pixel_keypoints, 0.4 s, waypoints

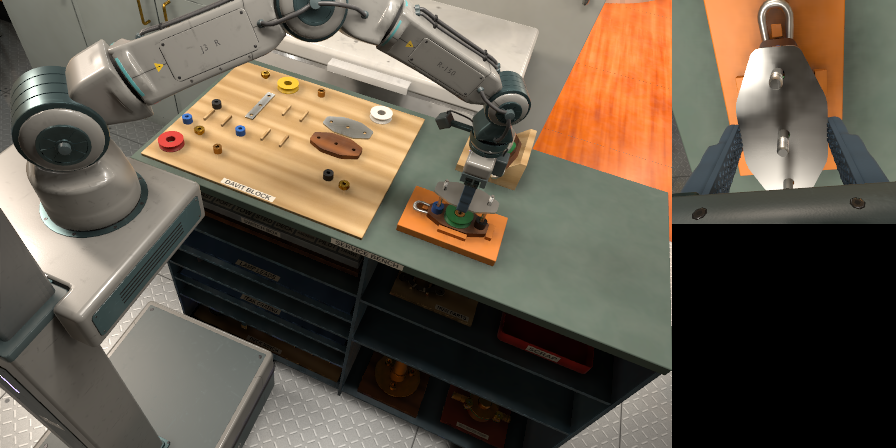R 262 -60 969, -7 65 76, 40 -68 62, 64. Base. Camera 1585, 7 -65 -76

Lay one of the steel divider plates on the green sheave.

R641411536618499530630454535
